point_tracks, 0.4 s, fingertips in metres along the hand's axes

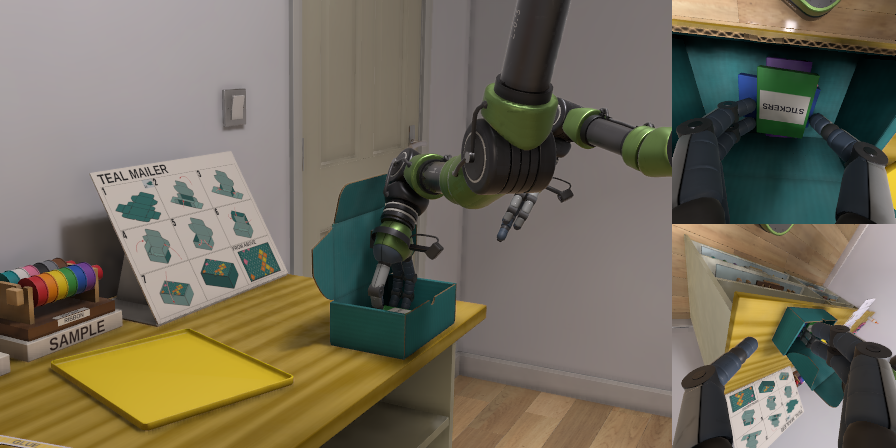R 330 5 1612, -47 81 -35, 8 -35 -93, 59, tips 0 -39 146, 12 38 147, -12 38 147. L 92 145 1444, -5 97 22, -49 17 -85, 60, tips 0 37 145, 12 -39 147, -12 -40 147. Base. Camera 478, 1 -98 -20
0: (531.5, 176.2, 1.654)
1: (501.7, 232.8, 1.649)
2: (512.8, 218.4, 1.575)
3 thumb: (0.000, -0.039, 0.146)
4 index: (0.012, 0.038, 0.147)
5 middle: (-0.012, 0.038, 0.147)
10: (392.9, 239.6, 1.417)
11: (378.0, 313.4, 1.410)
12: (398.4, 301.5, 1.478)
13 thumb: (0.000, 0.037, 0.145)
14 index: (0.012, -0.039, 0.147)
15 middle: (-0.012, -0.040, 0.147)
base: (0.000, 0.000, 0.000)

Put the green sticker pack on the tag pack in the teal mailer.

0: (528.7, 177.3, 1.646)
1: (499.4, 234.1, 1.641)
2: (510.1, 221.6, 1.572)
3 thumb: (0.000, -0.035, 0.146)
4 index: (0.012, 0.034, 0.147)
5 middle: (-0.012, 0.034, 0.147)
10: (394.4, 234.1, 1.408)
11: (375.9, 309.2, 1.401)
12: (402.0, 293.7, 1.480)
13 thumb: (0.000, 0.045, 0.146)
14 index: (0.012, -0.049, 0.147)
15 middle: (-0.012, -0.045, 0.147)
